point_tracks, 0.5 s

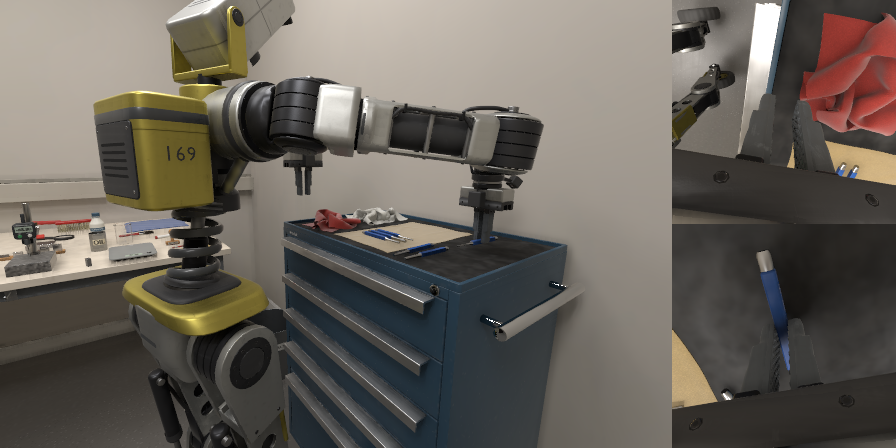R 355 32 777, -1 98 20, 52 18 -83, 9. L -100 -101 983, 0 98 20, 83 -11 55, 16. Base. Camera 614, 0 -98 -20
0: (485.6, 186.8, 0.753)
1: (475.2, 234.9, 0.789)
2: (486.1, 237.4, 0.765)
10: (302.0, 150.3, 0.959)
11: (307.9, 189.9, 0.993)
12: (297.5, 190.5, 0.973)
base: (0.000, 0.000, 0.000)

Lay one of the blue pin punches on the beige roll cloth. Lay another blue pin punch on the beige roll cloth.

0: (466.1, 178.7, 0.777)
1: (457.8, 226.3, 0.807)
2: (465.9, 227.4, 0.794)
10: (301.7, 150.4, 0.959)
11: (307.7, 190.0, 0.993)
12: (297.3, 190.6, 0.973)
base: (0.000, 0.000, -0.001)
